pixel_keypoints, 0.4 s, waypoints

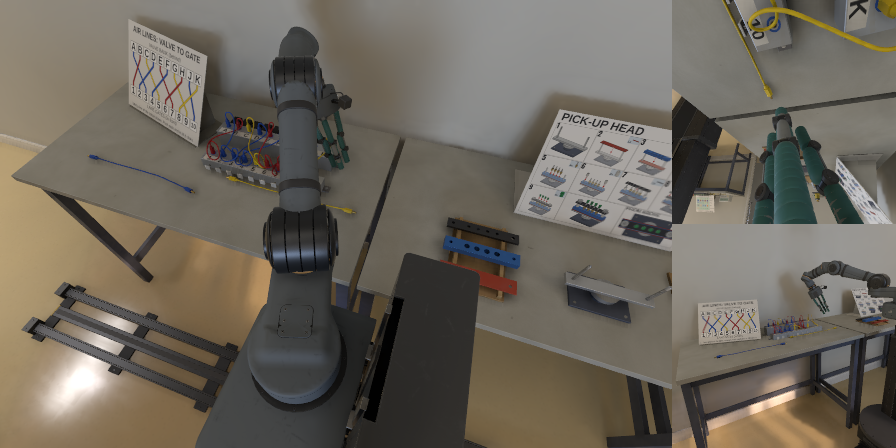R 10 -176 923, 33 80 50, -5 -52 86, 30. Base. Camera 796, 0 -57 -82

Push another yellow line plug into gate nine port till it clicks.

R473369516499426502493423504 B500500500
